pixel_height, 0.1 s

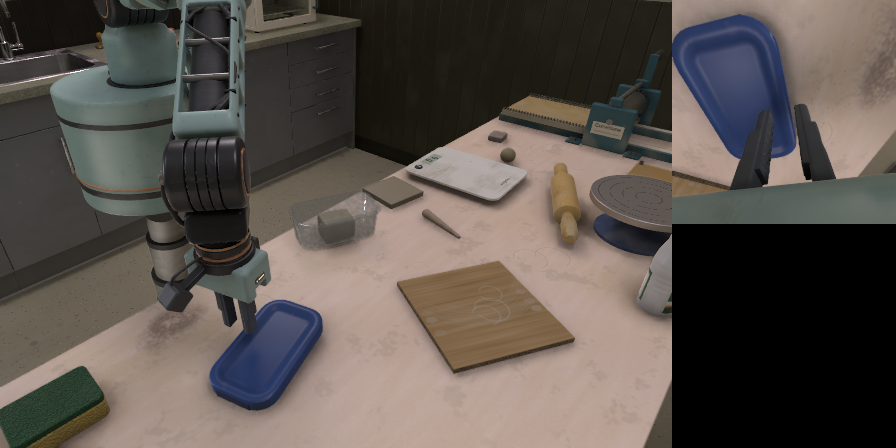R -126 449 454, 2 100 5, -90 0 44, 20. Camera 479, 0 53 85, 100 1 0

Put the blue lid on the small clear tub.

R243338011
